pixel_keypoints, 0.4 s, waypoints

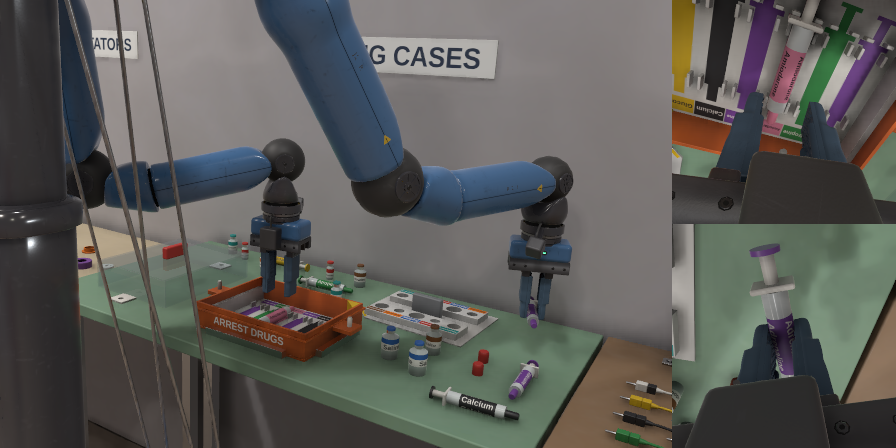R 331 145 1106, -4 97 24, 98 9 -20, 17. L -100 110 1156, -4 97 23, -91 -14 40, 32. Base. Camera 449, 5 -97 -23

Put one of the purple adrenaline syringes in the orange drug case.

R642508506627612496642609515 L458478532440572524472575539 B500500500
